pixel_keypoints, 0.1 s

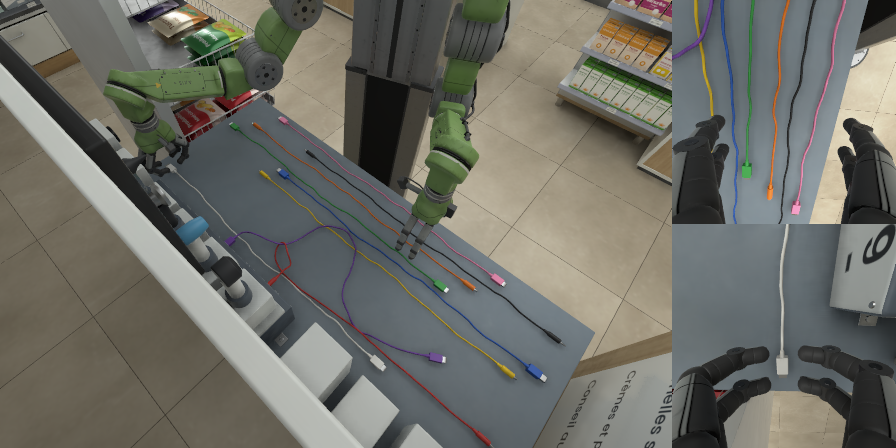R -463 -166 1010, -1 52 86, -64 65 -40, 27, tips 18 -22 131, 18 22 130, -18 22 131, -18 -22 130. L 210 12 875, -1 52 85, 62 -67 41, 126, tips 18 74 147, 18 -74 147, -18 -74 147, -18 74 147. Base. Camera 821, 1 -52 -85

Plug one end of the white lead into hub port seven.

R319367508i500500500m500500500r500500500 L596464500600477500568537500 B500500500
